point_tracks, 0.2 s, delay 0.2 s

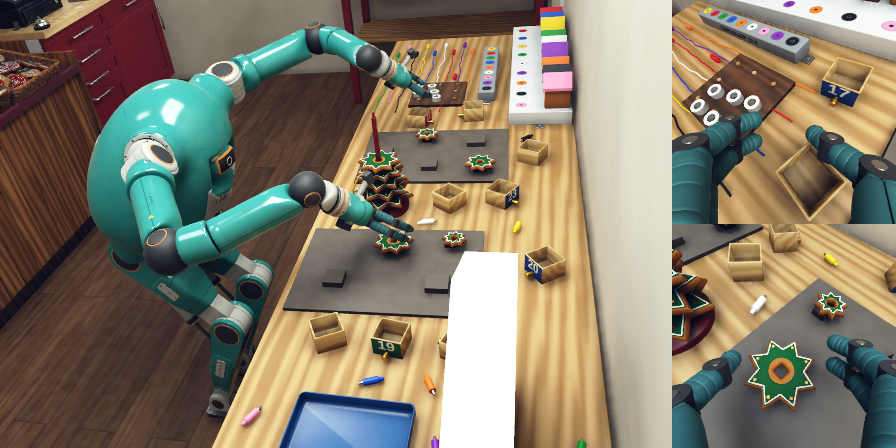R 120 2 1390, 75 29 60, 51 33 -80, 79, tips 0 -49 145, 12 47 146, -12 48 146. L 255 -394 1902, 71 22 67, 42 62 -66, 40, tips 0 29 145, 12 -28 147, -12 -28 147. Base. Camera 866, -14 -82 -56
0: (349.7, 206.9, 1.318)
1: (377.8, 216.7, 1.430)
2: (404.5, 231.9, 1.350)
3: (0.000, -0.049, 0.145)
4: (0.012, 0.047, 0.146)
5: (-0.012, 0.048, 0.146)
10: (395.3, 73.5, 1.822)
11: (427.1, 93.9, 1.882)
12: (416.6, 83.9, 1.921)
13: (0.000, 0.029, 0.145)
14: (0.012, -0.028, 0.147)
15: (-0.012, -0.028, 0.147)
base: (0.000, 0.000, 0.000)

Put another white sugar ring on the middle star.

0: (349.6, 206.8, 1.318)
1: (377.7, 216.7, 1.429)
2: (404.5, 231.8, 1.350)
4: (0.012, 0.048, 0.146)
5: (-0.012, 0.048, 0.147)
10: (408.8, 70.6, 1.883)
11: (437.5, 89.0, 1.953)
12: (425.2, 79.9, 1.990)
14: (0.012, -0.027, 0.146)
